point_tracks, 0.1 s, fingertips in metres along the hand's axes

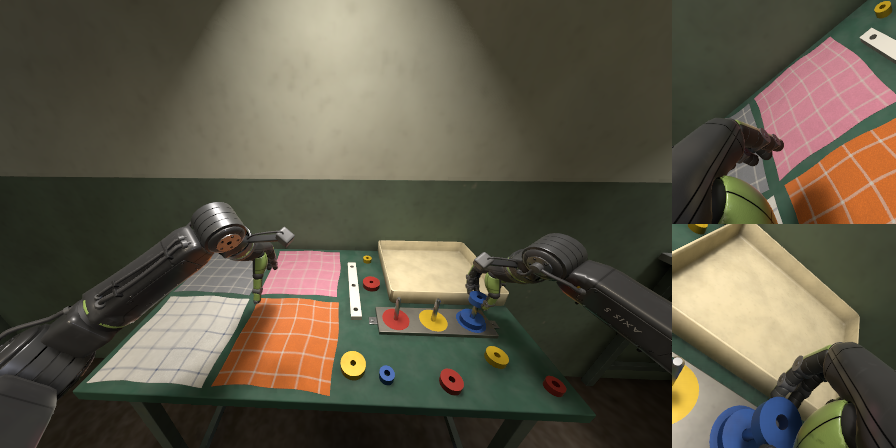R 362 185 566, 0 90 44, 3 -44 90, 36, tips 15 20 124, 24 71 125, 6 72 125, -10 43 55, -22 42 51. L -170 136 541, 0 90 43, -4 43 -90, 96, tips 15 12 123, 21 -106 124, 4 -106 125, -13 -107 122, -28 -104 102. Base. Camera 1311, 0 -90 -44
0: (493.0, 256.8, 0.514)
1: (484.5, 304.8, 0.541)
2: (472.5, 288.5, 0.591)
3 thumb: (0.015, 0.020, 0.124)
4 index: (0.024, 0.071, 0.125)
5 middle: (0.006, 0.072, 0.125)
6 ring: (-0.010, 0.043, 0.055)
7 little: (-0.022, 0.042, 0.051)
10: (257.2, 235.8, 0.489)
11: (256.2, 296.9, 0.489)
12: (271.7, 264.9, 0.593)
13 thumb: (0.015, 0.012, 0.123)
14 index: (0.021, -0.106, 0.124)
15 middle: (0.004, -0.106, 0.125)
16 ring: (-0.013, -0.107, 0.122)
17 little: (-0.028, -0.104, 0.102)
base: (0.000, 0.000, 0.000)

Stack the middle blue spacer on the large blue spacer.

0: (492.1, 258.7, 0.516)
1: (482.0, 304.1, 0.550)
2: (473.2, 292.0, 0.587)
3 thumb: (0.017, 0.039, 0.120)
4 index: (0.023, 0.061, 0.123)
5 middle: (0.005, 0.063, 0.122)
6 ring: (-0.011, 0.042, 0.056)
7 little: (-0.021, 0.041, 0.051)
10: (257.1, 235.9, 0.488)
11: (256.2, 297.0, 0.489)
12: (271.7, 264.9, 0.593)
